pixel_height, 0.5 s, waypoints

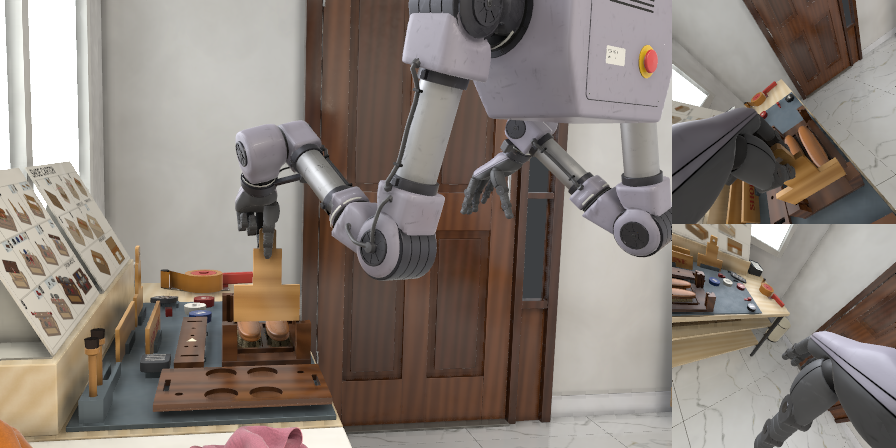R 344 145 1537, 0 100 0, -64 0 77, 96, tips 15 -12 123, 26 105 124, 5 106 125, -16 106 122, -40 102 103. L -125 204 1283, 4 100 3, 17 3 -99, 2, tips 14 -37 124, 21 -53 126, 5 -54 125, -12 -43 56, -28 -41 51. Base. Camera 438, 0 12 99, 100 -2 0

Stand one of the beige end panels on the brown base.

R486210293t500500500 L266253226500500500499t505466483i498521490m500515492r500500500l500500500 B500501500
